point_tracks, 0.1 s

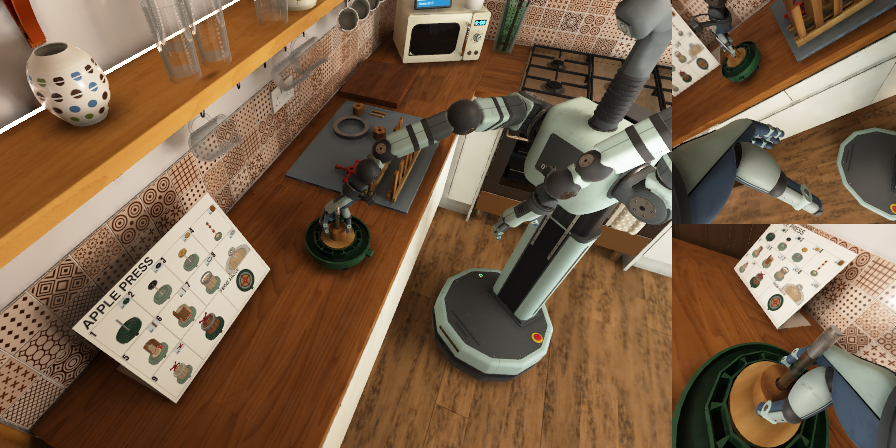R 3 18 1127, 5 88 47, -100 8 -3, 44, tips 13 8 105, 20 64 105, 5 66 105, -8 36 47. L 496 8 1029, 39 51 77, 92 -21 -32, 81, tips 13 10 103, 18 -89 104, 3 -89 105, -11 -90 102. Base. Camera 941, -1 -66 -75
0: (333.8, 192.5, 1.071)
1: (346.4, 228.2, 1.129)
2: (325.3, 229.8, 1.126)
3: (0.013, 0.008, 0.105)
4: (0.020, 0.064, 0.105)
5: (0.005, 0.066, 0.105)
6: (-0.008, 0.036, 0.047)
10: (514.7, 201.8, 0.936)
11: (535.4, 222.0, 1.013)
12: (495.9, 229.5, 1.045)
13: (0.013, 0.010, 0.103)
14: (0.018, -0.089, 0.104)
15: (0.003, -0.089, 0.105)
16: (-0.011, -0.090, 0.102)
base: (0.000, 0.000, 0.000)

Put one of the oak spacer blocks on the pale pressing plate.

0: (333.5, 192.5, 1.069)
1: (343.8, 228.5, 1.127)
2: (327.5, 229.8, 1.125)
3: (0.013, 0.013, 0.105)
4: (0.020, 0.062, 0.105)
5: (0.005, 0.063, 0.105)
6: (-0.008, 0.035, 0.047)
10: (514.6, 201.9, 0.936)
11: (535.3, 222.2, 1.013)
12: (495.8, 229.6, 1.045)
